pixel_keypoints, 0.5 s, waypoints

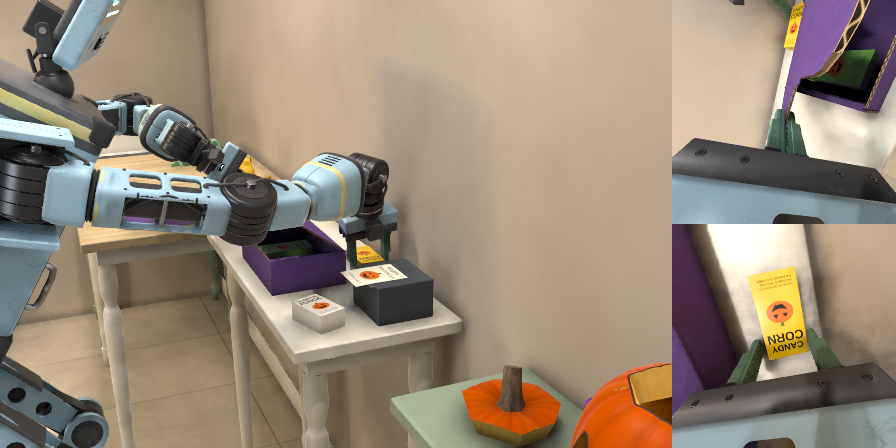R 70 77 1596, 6 85 52, 93 -23 27, 60. L -166 -74 1708, 83 50 25, -52 85 5, 2. Base. Camera 584, -2 -95 -30

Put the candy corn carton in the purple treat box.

R529469496517548498545538495 L380408500424454500427445500 B500500500
